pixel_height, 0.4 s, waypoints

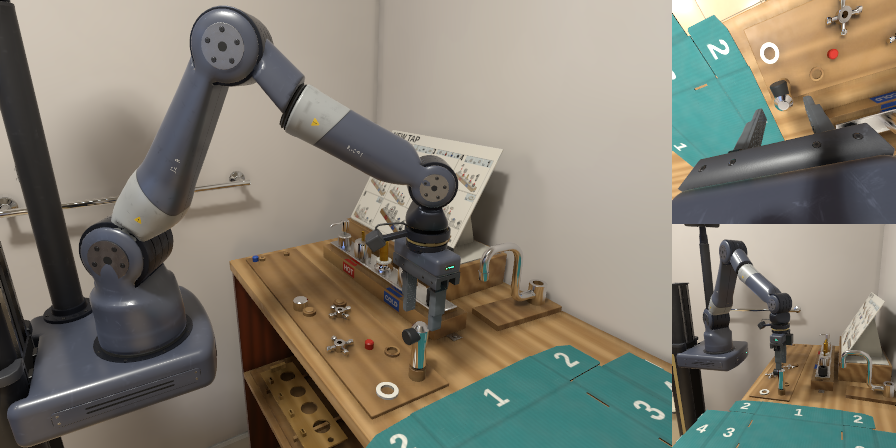R 140 373 605, 0 100 0, -45 0 89, 56. Base. Camera 510, 0 34 94, 100 1 0

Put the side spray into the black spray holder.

R420325111500500500488 B500500500
